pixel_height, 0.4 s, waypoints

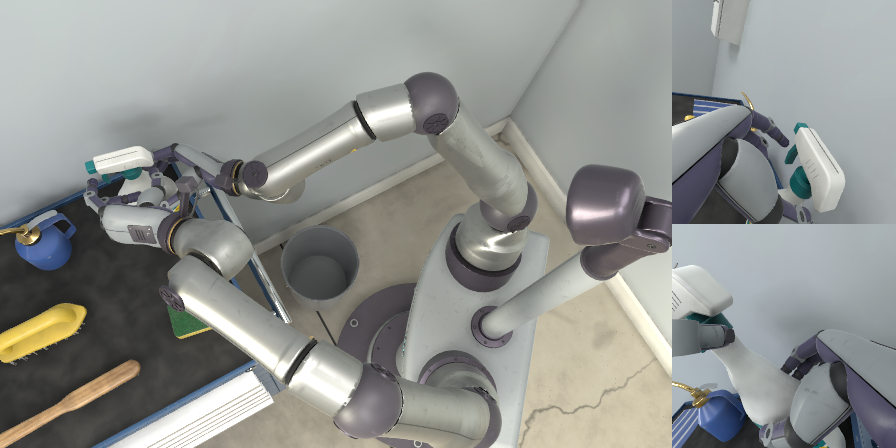R -288 1095 430, -82 40 -42, -45 0 89, 53, tips 16 11 137, 25 80 138, 5 80 138, -14 78 134. L -299 982 395, -28 54 79, 95 3 32, 48, tips 16 -3 137, 27 -99 138, 5 -36 98, -11 -31 88. Camera 1200, 4 95 32, 100 -5 0

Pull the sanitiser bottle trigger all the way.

R149188104500500500514t500493500i501512500m500513500r499513500 L125204259500500500501t500501500i500499500m500501500r500500500
